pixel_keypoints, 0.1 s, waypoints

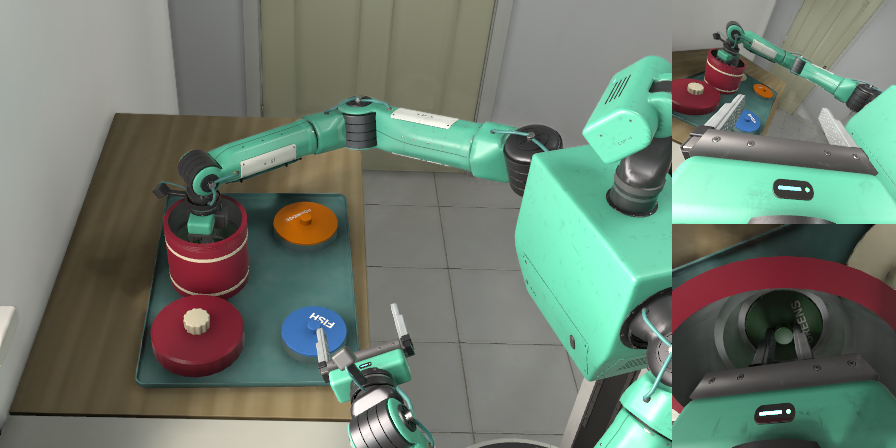R -272 56 1759, -3 75 66, 6 -66 75, 27. L 36 156 1277, -13 -59 80, 94 -33 -9, 110. Base. Camera 2169, 4 -75 -66

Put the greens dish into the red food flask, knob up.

R369482506372551511373541500 L535736499562629499483669499 B500500500
